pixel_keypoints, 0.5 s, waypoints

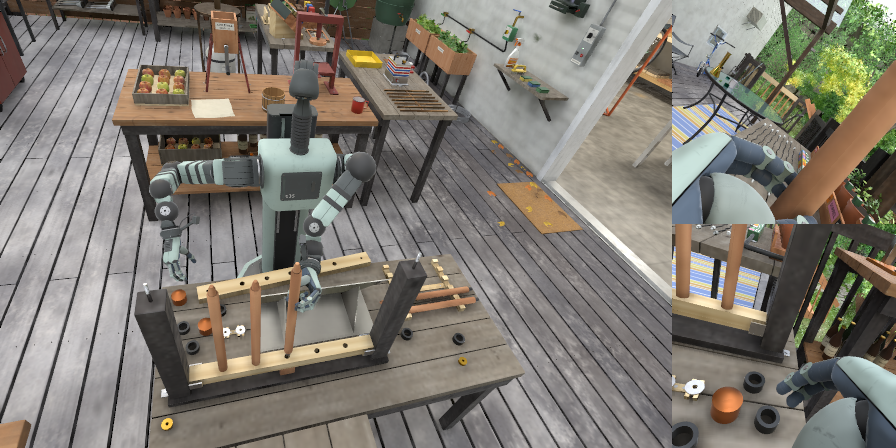R -490 150 1196, 35 73 58, -16 66 -73, 65, tips 13 0 104, 20 78 105, 5 78 105, -8 34 55. L -108 200 929, -63 46 -62, -76 -52 39, 19, tips 12 -23 104, 20 -55 105, 5 -55 105, -9 -36 47. Base. Camera 1814, 15 -72 -68

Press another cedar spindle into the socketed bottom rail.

R330528500359550503345583497t500500500i500500500m500500500r500500500 L488580502454614500461623506t503475490i498513495m499513495r500500500 B500499500
